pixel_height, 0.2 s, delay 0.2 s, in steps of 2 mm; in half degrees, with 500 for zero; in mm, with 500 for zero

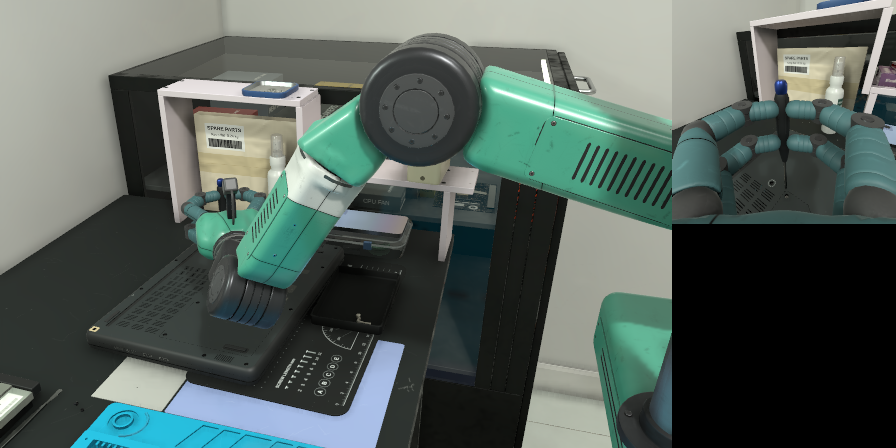R -171 360 809, -27 -1 96, 96 0 27, 5, tips 19 -11 130, 18 10 130, -18 10 130, -18 -11 130. Camera 1280, 0 44 90, 100 0 0

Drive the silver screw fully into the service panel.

R220202461499443500495t500511493i500482487m500481487r500521485
